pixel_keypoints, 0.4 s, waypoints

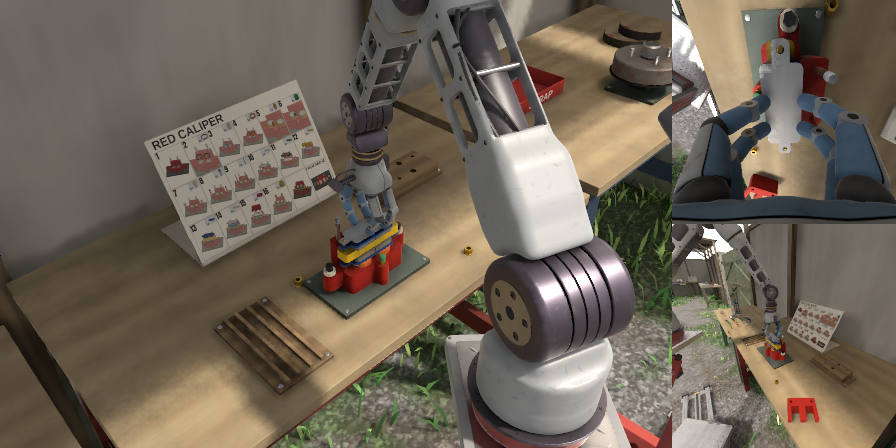R 67 -8 1288, 5 78 62, -65 -44 62, 29, tips 18 -22 146, 18 23 146, -18 23 146, -18 -25 147. Base. Camera 1752, -5 -79 -61

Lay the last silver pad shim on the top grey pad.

R530425504538504507526492500t500516494i500476490m500475491r500526490 B500500500
